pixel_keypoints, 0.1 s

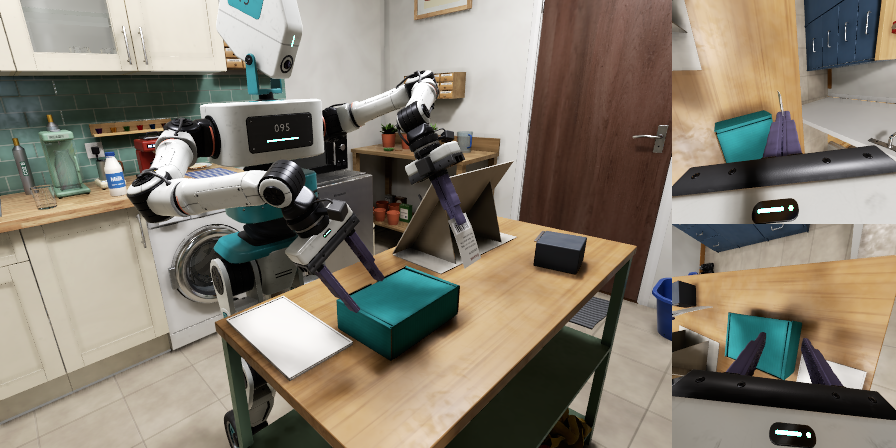R 53 124 722, 54 73 42, -63 68 -37, 66. L 280 -9 878, 39 92 -7, 57 -29 -77, 0. Base. Camera 504, -4 -95 -32

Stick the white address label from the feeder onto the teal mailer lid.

R493530500 L587426495614494488607498488 B500500500
